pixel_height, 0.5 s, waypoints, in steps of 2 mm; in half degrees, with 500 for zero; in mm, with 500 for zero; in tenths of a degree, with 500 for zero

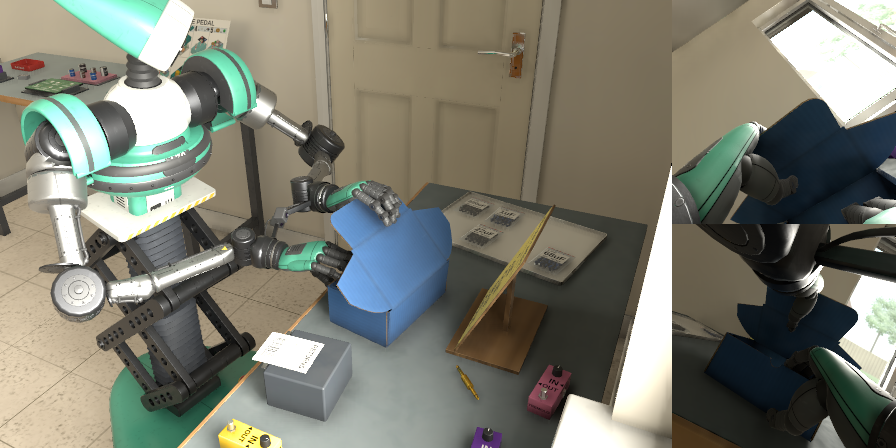R -9 746 1083, 72 67 -16, 60 -73 -33, 52, tips 15 14 124, 21 82 125, 4 80 125, -12 81 122, -27 83 110. L 65 620 1073, 68 46 -57, -35 89 30, 27, tips 15 -25 124, 21 -67 125, 4 -66 126, -13 -68 122, -28 -79 109. Base. Camera 1598, -2 49 87, 100 4 0

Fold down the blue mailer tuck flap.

R346278425500500500497t500500500i500493500m500500500r500500500l499499500 L381221494500505500483t500493500i500511500m500512499r500511500l501500500 B500500500
